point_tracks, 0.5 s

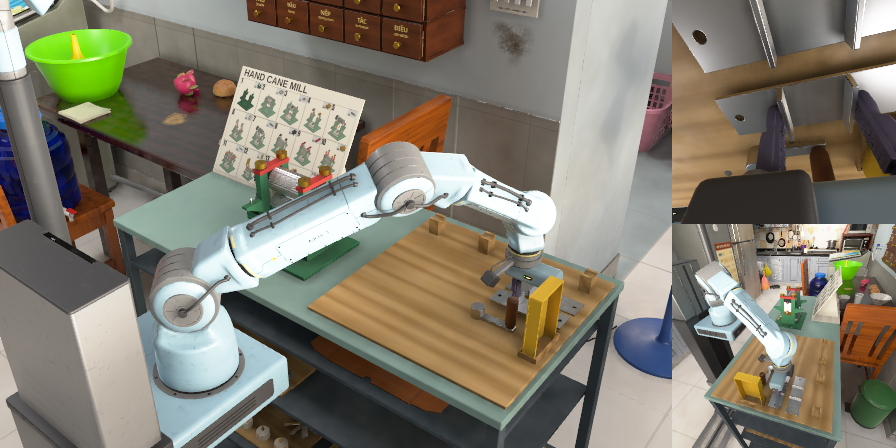R 366 146 1521, 3 86 51, 76 32 -57, 51. Base. Camera 955, -3 -86 -52
0: (523.4, 245.5, 1.459)
1: (501.8, 289.4, 1.541)
2: (533.6, 302.5, 1.501)
base: (0.000, 0.000, 0.000)

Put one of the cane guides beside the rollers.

0: (520.1, 195.5, 1.408)
1: (500.1, 244.4, 1.488)
2: (528.6, 255.1, 1.452)
